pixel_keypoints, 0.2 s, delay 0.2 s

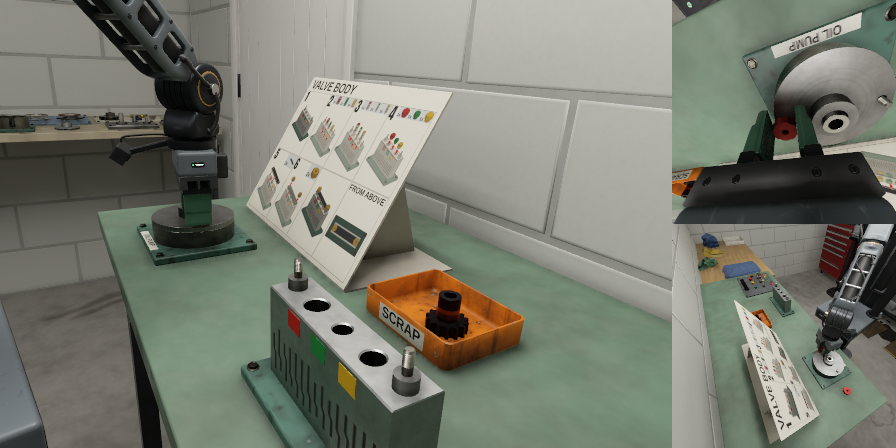R -216 -16 730, -4 95 32, -39 -31 87, 28. Camera 297, 4 -94 -33

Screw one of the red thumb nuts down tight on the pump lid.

R356366501361491490362474512
